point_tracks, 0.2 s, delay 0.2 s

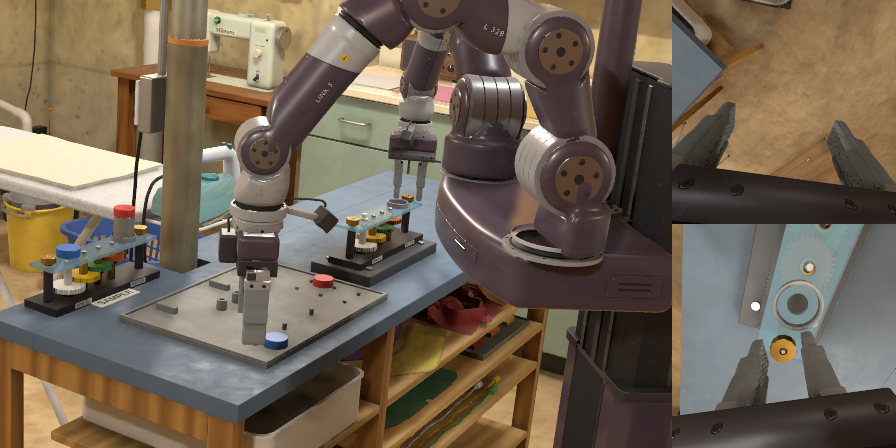R 148 -64 2306, -8 96 28, -100 -9 3, 35. L -107 120 1418, -8 95 29, 13 30 -95, 94. Base. Camera 712, 8 -95 -29
0: (412.7, 134.8, 2.273)
1: (420.3, 193.0, 2.305)
2: (393.6, 190.6, 2.307)
10: (256.3, 227.3, 1.384)
11: (253.1, 335.2, 1.364)
12: (248.0, 301.3, 1.472)
base: (0.000, 0.000, 0.000)

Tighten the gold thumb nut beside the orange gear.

0: (412.4, 135.8, 2.274)
1: (411.7, 193.2, 2.307)
2: (401.9, 192.4, 2.307)
10: (256.4, 227.2, 1.384)
11: (253.1, 335.1, 1.365)
12: (248.1, 301.2, 1.472)
